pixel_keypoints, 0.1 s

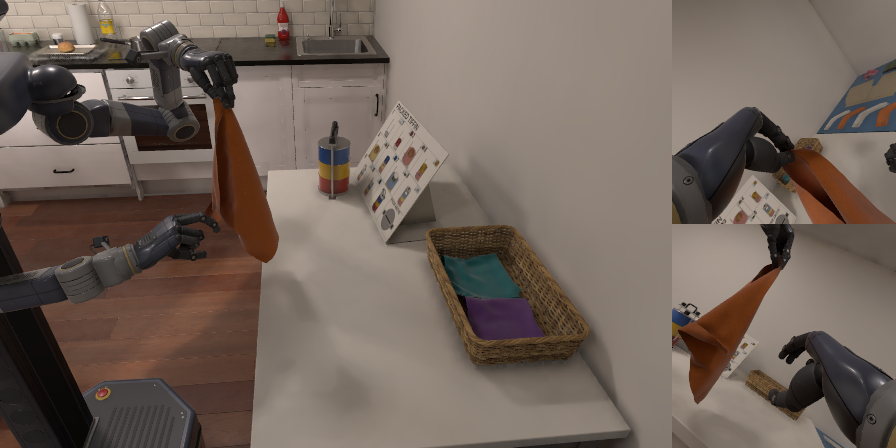R -268 34 953, 75 18 63, 44 -86 -28, 51, tips 15 14 124, 24 80 125, 6 80 125, -10 41 66, -21 39 60. L -228 -253 960, 49 86 12, -62 24 74, 0, tips 15 -36 126, 22 -49 125, 8 -48 126, -10 -43 56, -22 -42 51. Base. Camera 1604, 0 -83 -55

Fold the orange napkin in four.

R312508500363546501378499499t500500500i500500500m500500500r500500500l501500499 L360239500387321502394313497t503473490i498512495m497510494r500500500l500500500 B500500500
